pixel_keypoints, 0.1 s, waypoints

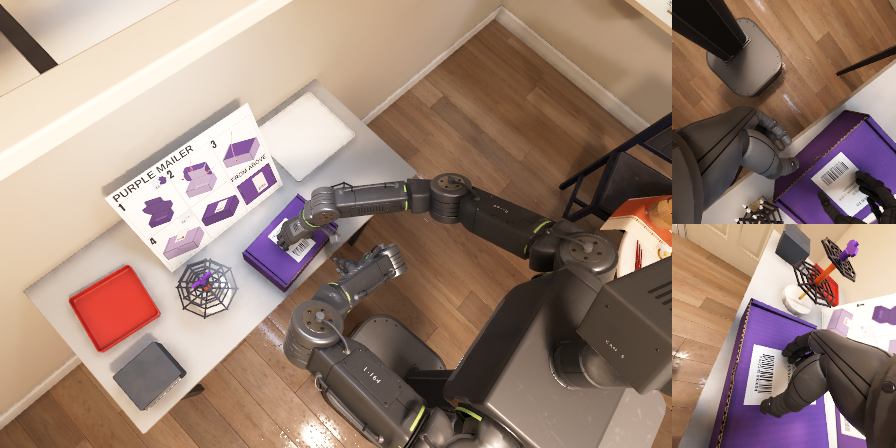R -104 49 1145, 4 26 96, -92 39 -7, 63, tips 12 2 105, 18 79 105, 3 76 105, -11 77 103, -23 77 91. L 6 111 1104, -75 -30 59, -24 -70 -67, 18, tips 12 -24 104, 17 -55 105, 4 -55 105, -10 -55 102, -24 -57 91. Base. Camera 1194, 15 -34 -93

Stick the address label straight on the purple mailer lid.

R460514497481519497452539497t500500500i500501500m500503500r500500500l500501500 L537585500500551497504567502t500500500i500500500m500500500r500501500l500500500 B500500500
